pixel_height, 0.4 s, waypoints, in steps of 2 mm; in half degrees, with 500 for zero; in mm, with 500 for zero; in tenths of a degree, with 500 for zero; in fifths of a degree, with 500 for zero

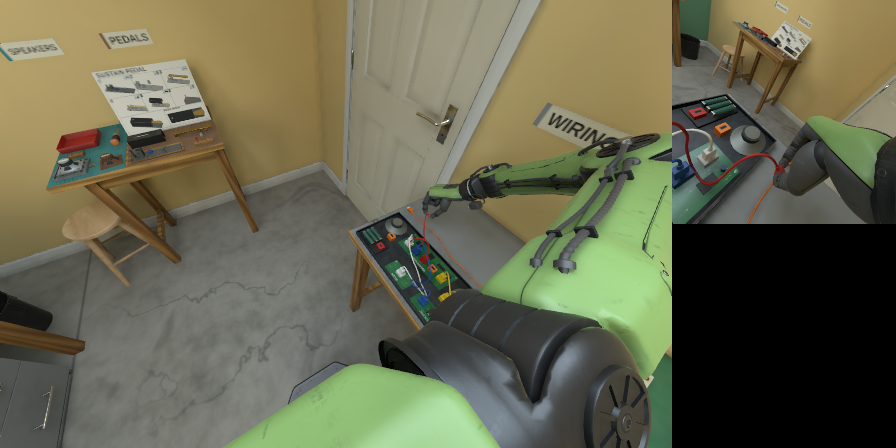R 321 577 507, -7 100 -3, -69 -3 72, 3, tips 16 35 124, 15 60 126, 6 45 63, -10 44 56. Base. Head -29 52. Camera 657, 0 78 62, 100 0 0

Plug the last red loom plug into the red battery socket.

R410216056466506539497t502517494i503483494m500500500r500500500 B500500500
